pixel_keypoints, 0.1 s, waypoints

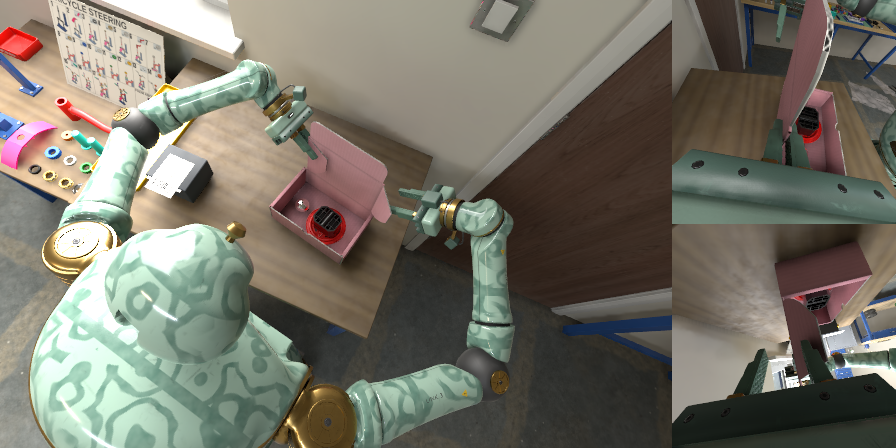R 151 -55 776, -73 -25 63, -56 75 -36, 46. L -54 -179 804, 60 68 42, -57 74 -36, 6. Base. Camera 1641, 10 -37 -93

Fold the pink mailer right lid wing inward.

R590475499554441505536480495 L446333502476395503480387500 B500500500
